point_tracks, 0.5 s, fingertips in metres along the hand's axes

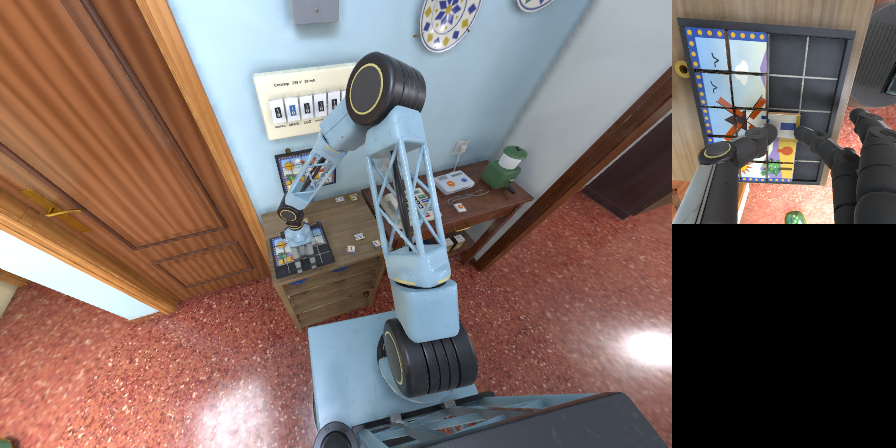R -152 114 988, 0 63 78, 32 74 -59, 21, tips 0 -21 176, 30 95 176, 0 24 178, -30 95 176. Camera 893, 0 -62 -78
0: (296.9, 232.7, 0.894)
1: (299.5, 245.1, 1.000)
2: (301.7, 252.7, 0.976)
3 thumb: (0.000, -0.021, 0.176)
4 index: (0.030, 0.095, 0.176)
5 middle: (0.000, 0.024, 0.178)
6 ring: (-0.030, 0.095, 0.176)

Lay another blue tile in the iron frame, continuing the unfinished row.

0: (297.1, 234.2, 0.902)
1: (299.6, 246.2, 1.008)
2: (301.9, 254.0, 0.983)
3 thumb: (0.000, -0.026, 0.176)
4 index: (0.030, 0.119, 0.162)
5 middle: (0.000, 0.025, 0.178)
6 ring: (-0.030, 0.118, 0.161)
